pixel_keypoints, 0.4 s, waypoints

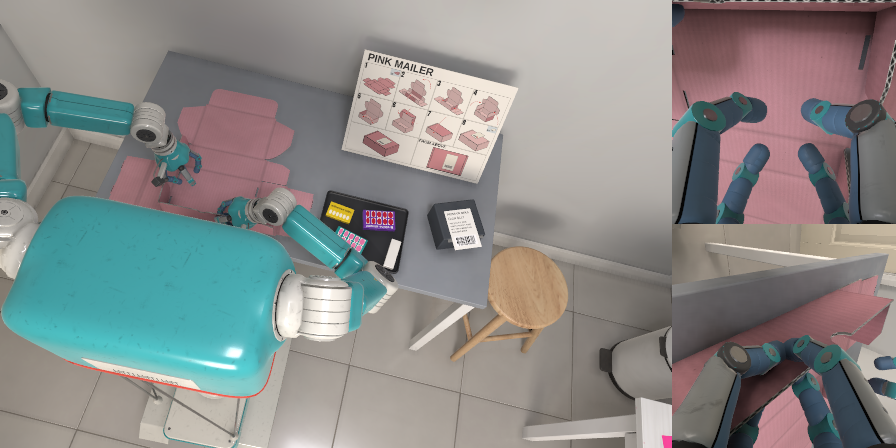R -298 -17 1301, -76 11 64, -28 -94 -17, 0, tips 0 -6 123, 7 0 124, 0 7 123, -8 0 123. L -387 -127 1293, 14 45 88, -81 57 -16, 36, tips 0 25 123, 25 0 123, 0 -25 123, -24 0 123. Base. Camera 1256, 10 -42 -90

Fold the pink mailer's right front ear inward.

R416482506388497507386486507t500522484i467500473m500469474r530500475 L318430485334477486350461484t500500500i500500500m500500500r499500500 B500500500
